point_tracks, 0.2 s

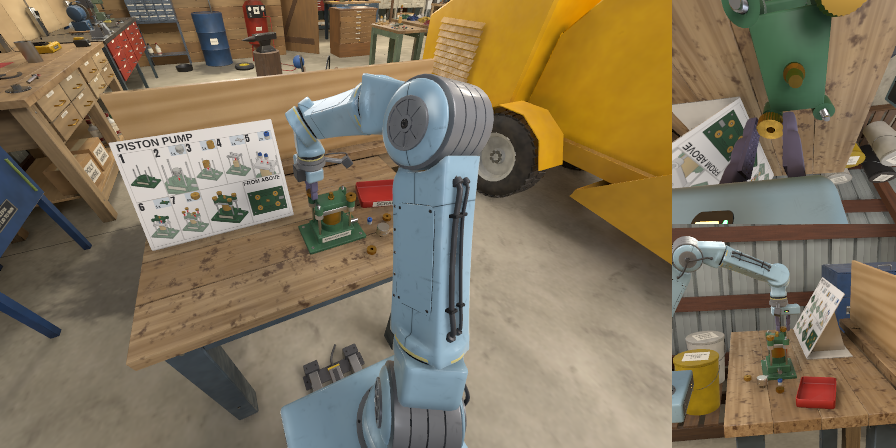R -60 -80 695, 0 72 69, 45 62 -65, 27. Base. Camera 573, 0 -73 -69
0: (309.4, 152.3, 0.613)
1: (309.2, 188.4, 0.711)
2: (316.1, 197.8, 0.680)
base: (0.000, 0.000, 0.000)

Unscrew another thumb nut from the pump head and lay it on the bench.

0: (311.5, 151.4, 0.616)
1: (309.1, 189.5, 0.707)
2: (319.8, 194.6, 0.691)
